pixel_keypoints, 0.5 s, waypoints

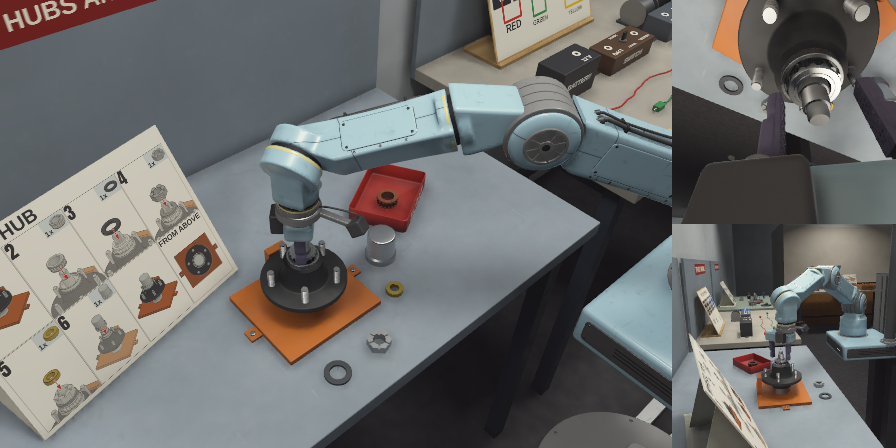R -55 49 1033, 0 73 69, 4 -69 73, 55. Base. Camera 1755, 0 -72 -69

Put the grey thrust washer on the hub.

R470456428473577430476519437 B500500500
